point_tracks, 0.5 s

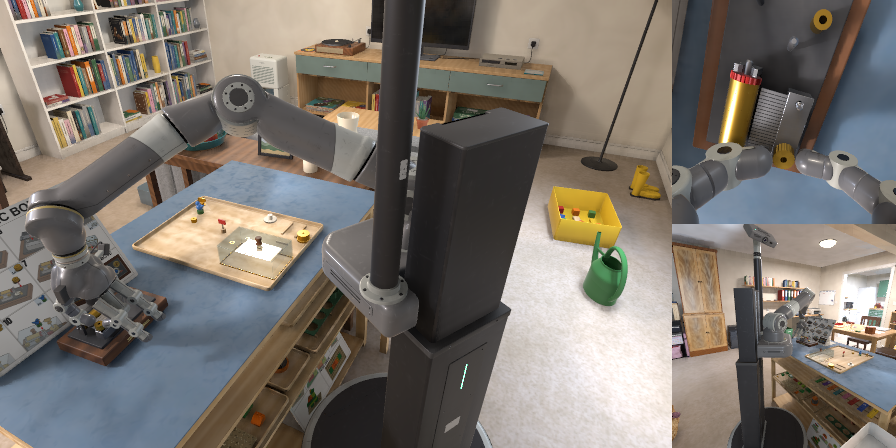R -513 218 946, 0 84 54, 99 7 -11, 18, tips 0 -22 158, 30 124 157, 0 20 160, -30 124 157. Base. Camera 1566, 0 -84 -54
0: (81.7, 280.8, 0.881)
1: (90.7, 322.4, 0.948)
2: (107.1, 324.2, 0.944)
3: (0.000, -0.022, 0.158)
4: (0.030, 0.124, 0.157)
5: (0.000, 0.020, 0.160)
6: (-0.030, 0.124, 0.157)
base: (0.000, 0.000, 0.000)

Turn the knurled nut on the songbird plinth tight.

0: (81.8, 281.3, 0.881)
1: (94.5, 323.6, 0.946)
2: (103.4, 324.0, 0.945)
3: (0.000, -0.018, 0.156)
4: (0.030, 0.118, 0.162)
5: (0.000, 0.011, 0.157)
6: (-0.030, 0.118, 0.162)
